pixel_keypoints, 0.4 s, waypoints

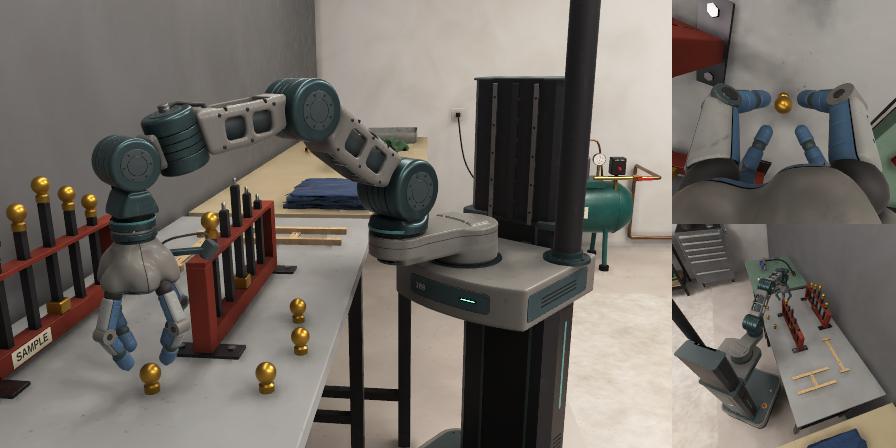R -265 173 867, 3 97 26, -52 23 -82, 54, tips 0 -37 158, 37 0 157, 0 37 158, -37 0 157. Base. Camera 452, -3 -97 -26

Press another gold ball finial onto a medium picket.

R304567502330673498294702505t500505500i496500500m500495500r505500500 B501500500
